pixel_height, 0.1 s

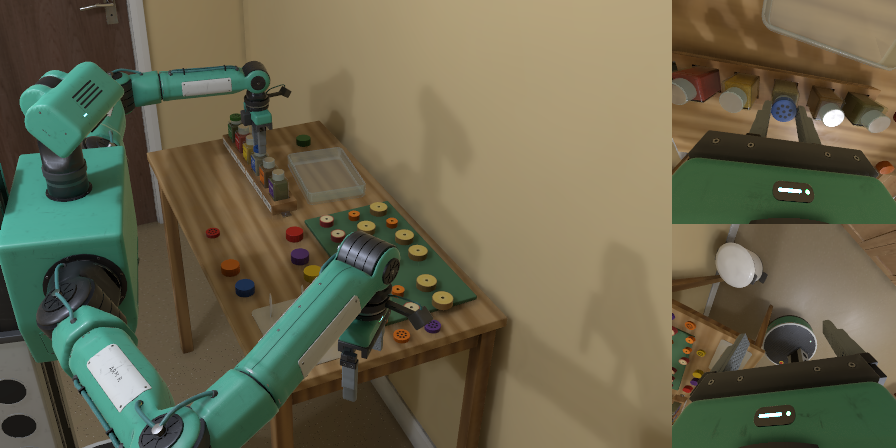R 50 870 905, 0 100 1, -37 0 -93, 110. L -208 1041 1968, 1 100 1, 40 1 -92, 36. Base. Camera 1154, 0 55 83, 100 -1 0

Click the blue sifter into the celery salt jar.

R363365284500500500500 L259148104499500501488 B500500500
